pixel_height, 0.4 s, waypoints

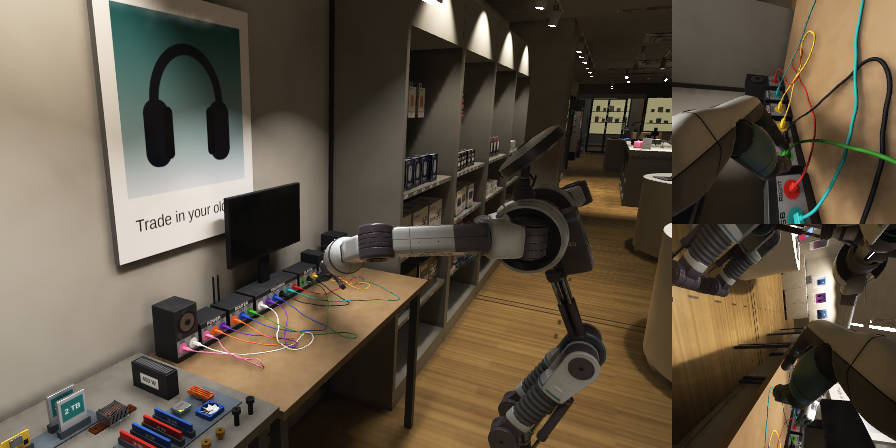R 578 697 2096, -74 66 -8, 0 -11 -99, 16, tips 21 33 153, 23 84 155, 9 54 92. L -88 756 1993, -66 65 38, -41 11 -90, 2, tips 17 -41 153, 24 -71 155, 9 -56 78. Base. Camera 835, 0 24 97, 100 -1 0

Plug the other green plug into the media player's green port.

R456262137500500500501t500500500i500500500m500500500 L310280062501508500498t504482495i503517494m500500500 B500500500
